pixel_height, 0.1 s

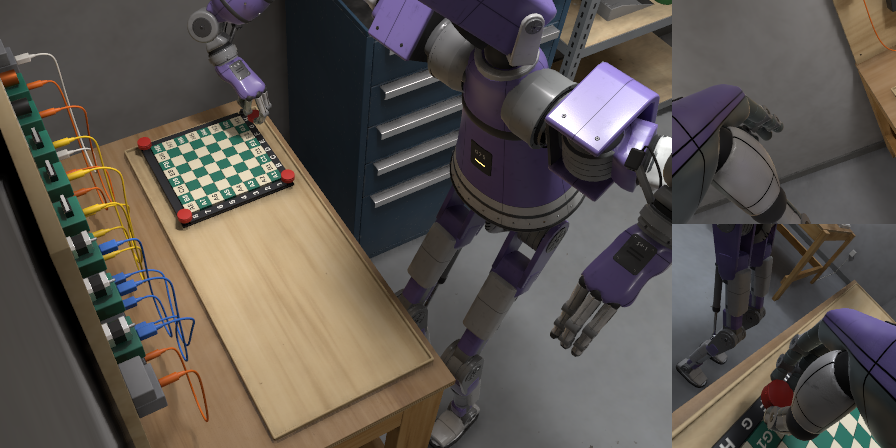R -160 1186 1287, 2 100 -5, 75 -5 -66, 22, tips 15 29 124, 24 66 125, 6 66 125, -10 43 56. L 347 826 538, 0 100 0, 76 0 65, 96, tips 15 12 123, 21 -106 124, 4 -106 125, -13 -107 122. Base. Camera 1260, 2 77 63, 100 -2 0

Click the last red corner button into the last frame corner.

R242102065501496500485t502514496i499492498m500494498r500500500 L589308433500500500500
